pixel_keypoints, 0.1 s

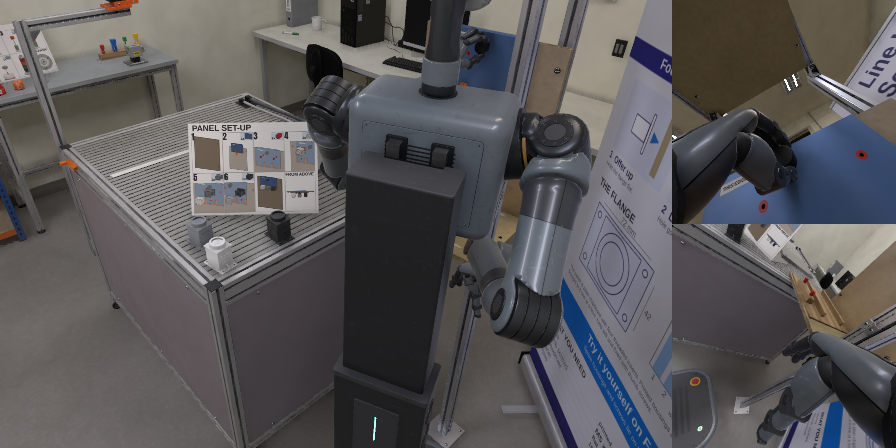R 338 190 1321, 0 83 56, -26 -54 80, 96, tips 17 -13 122, 29 106 123, 6 107 125, -18 107 121. L 418 -506 1467, 86 -30 42, 0 81 59, 27, tips 17 -26 123, 25 -68 125, 6 -70 125, -14 -43 57. Base. Camera 1854, 0 -82 -57

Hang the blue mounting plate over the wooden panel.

R635553500 L612244497643242494645226500t503468488i499516495m500513495r500500500 B500500500
